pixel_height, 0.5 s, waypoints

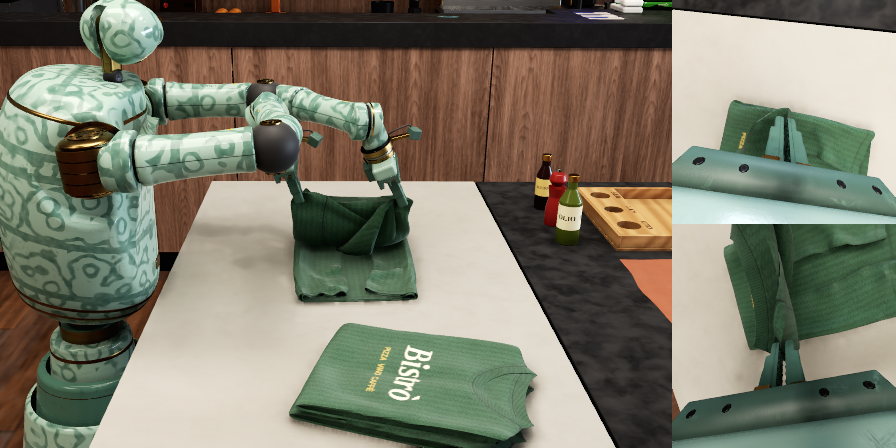R -81 575 1654, 29 93 21, 0 21 -98, 6. L 146 577 1637, 41 89 20, 0 21 -98, 4. Base. Camera 728, 0 36 93, 100 0 0

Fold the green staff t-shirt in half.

R293191153500500500499 L395193151 B505483487
